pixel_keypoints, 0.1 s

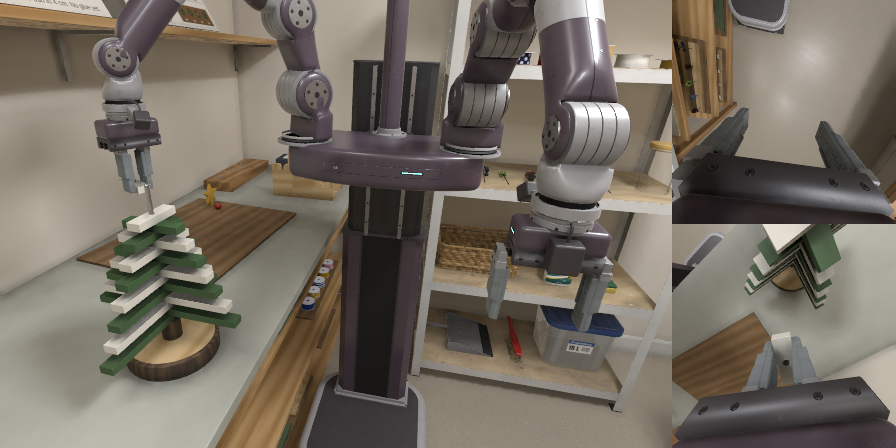R -384 -78 753, -3 92 39, -60 30 -74, 23. L 255 111 495, -2 92 39, 98 10 -19, 94. Base. Camera 531, 2 -92 -39

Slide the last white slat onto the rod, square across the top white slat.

R290320440307420435297423454 L721500500746638500651619500 B500500500
